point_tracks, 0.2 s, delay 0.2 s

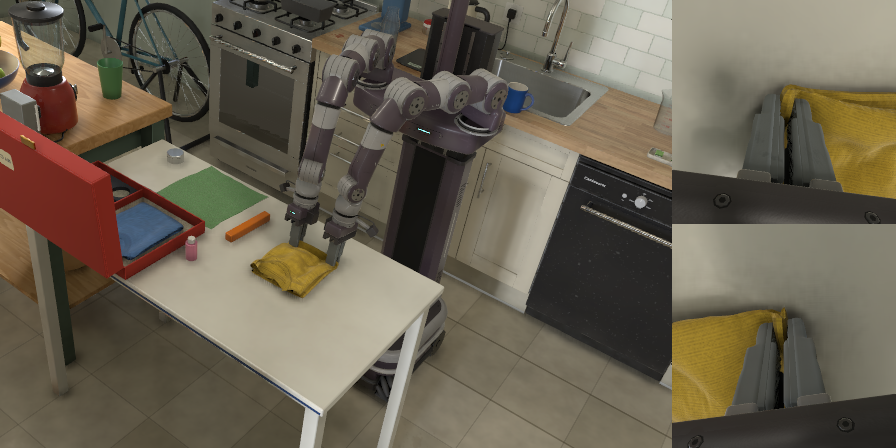R -114 49 2032, -21 87 45, 56 -27 78, 9. L -9 100 1983, -23 87 44, -56 25 -79, 8. Base. Camera 2048, 12 -81 -58
0: (303.3, 203.2, 1.978)
1: (292.1, 241.4, 2.021)
2: (298.1, 238.5, 2.043)
10: (342.1, 221.4, 1.930)
11: (329.0, 260.1, 1.972)
12: (334.7, 257.1, 1.994)
base: (0.000, 0.000, 0.000)

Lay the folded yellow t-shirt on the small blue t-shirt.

0: (302.7, 196.8, 1.959)
1: (291.5, 235.2, 2.004)
2: (297.0, 232.6, 2.024)
10: (341.3, 215.3, 1.908)
11: (328.9, 254.4, 1.951)
12: (333.7, 251.9, 1.970)
